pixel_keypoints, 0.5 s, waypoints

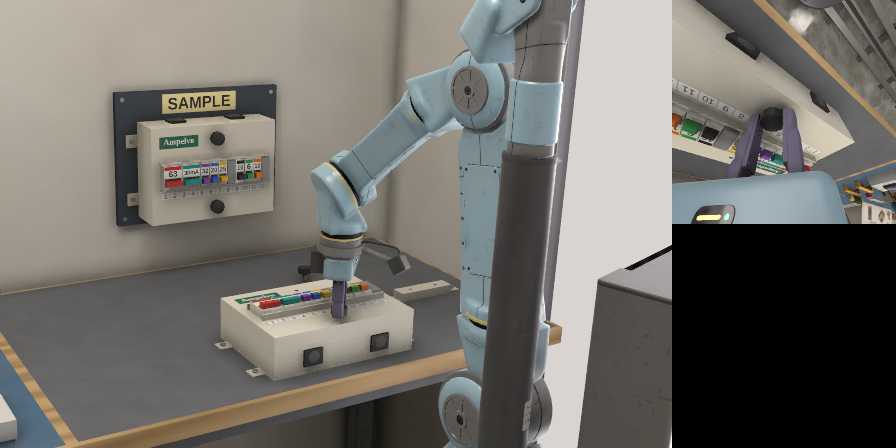R 4 128 1448, -4 96 28, -13 28 -95, 24. Base. Camera 621, 4 -96 -28

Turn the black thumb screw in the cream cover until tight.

R498510504507620496484624513 B500500500
